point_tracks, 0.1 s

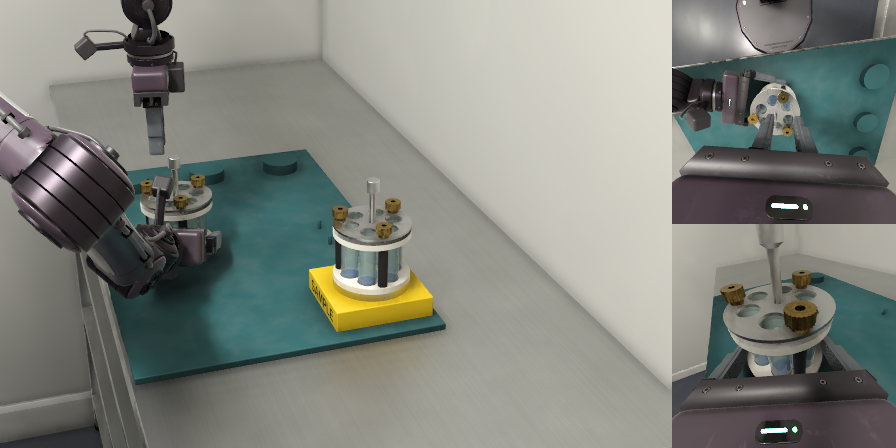R -233 20 1576, 6 -10 99, 100 3 -5, 103. L -256 -118 1528, 0 90 44, -11 -44 89, 27. Base. Camera 748, 0 -90 -44
0: (159.5, 246.8, 1.456)
1: (136.2, 235.5, 1.579)
2: (218.5, 237.7, 1.572)
10: (149.6, 59.7, 1.475)
11: (156.9, 134.4, 1.549)
12: (155.5, 146.7, 1.507)
base: (0.000, 0.000, 0.000)

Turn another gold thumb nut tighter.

0: (159.9, 246.8, 1.456)
1: (138.9, 235.6, 1.578)
2: (215.8, 237.6, 1.572)
10: (138.4, 71.8, 1.476)
11: (145.9, 145.8, 1.551)
12: (144.2, 158.4, 1.509)
